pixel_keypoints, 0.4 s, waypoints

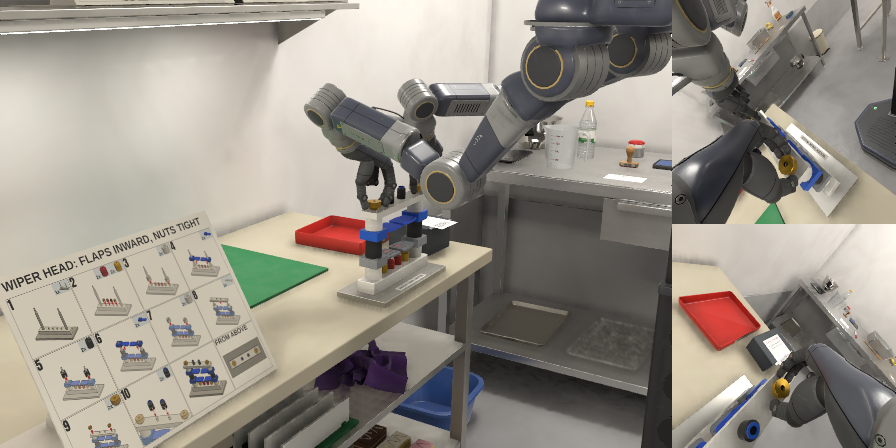R 180 -88 1813, 0 96 28, 24 -27 93, 32, tips 15 23 124, 24 70 125, 6 70 126, -10 41 66, -22 39 59. L 80 -47 1670, 0 96 28, -79 17 -59, 32, tips 15 -23 124, 24 -71 125, 6 -70 125, -10 -40 66, -21 -39 59. Base. Camera 1509, 0 -96 -28

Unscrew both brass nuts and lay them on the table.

R580362500576445503579438498t500505500i500495500m500494500r500500500l500500500 L538380500529468502544463499t500496500i500504500m500504500r500499499l500500500 B500500500
